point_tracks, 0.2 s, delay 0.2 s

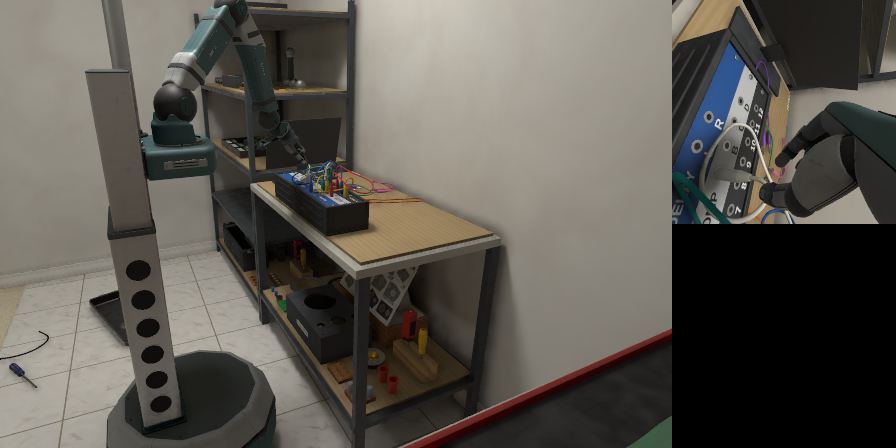R -121 -242 1689, 57 76 31, 3 -40 92, 12, tips 15 28 124, 16 65 125, 7 44 74. Base. Camera 1339, 0 -94 -35
0: (284.2, 134.0, 1.652)
1: (302.9, 160.8, 1.675)
2: (303.7, 158.6, 1.704)
3: (0.015, 0.028, 0.124)
4: (0.016, 0.065, 0.125)
5: (0.007, 0.044, 0.074)
base: (0.000, 0.000, 0.000)

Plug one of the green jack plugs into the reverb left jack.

0: (272.2, 118.3, 1.641)
1: (289.8, 146.5, 1.671)
2: (290.6, 144.2, 1.700)
3: (0.015, 0.027, 0.124)
4: (0.016, 0.066, 0.125)
5: (0.007, 0.044, 0.073)
